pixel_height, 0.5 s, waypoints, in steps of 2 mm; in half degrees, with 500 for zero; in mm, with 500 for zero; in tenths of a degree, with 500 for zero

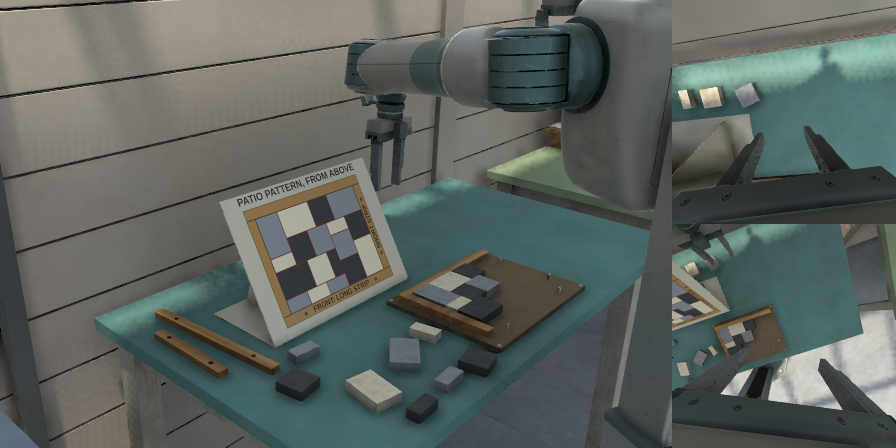R 497 270 1554, 0 100 0, 94 0 35, 128. L 131 579 1706, -3 100 -5, 66 5 75, 73. Base. Camera 1628, 0 38 93, 100 -1 0

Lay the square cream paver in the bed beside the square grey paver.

R564070679500500500500 L334195510505499497500 B500500500
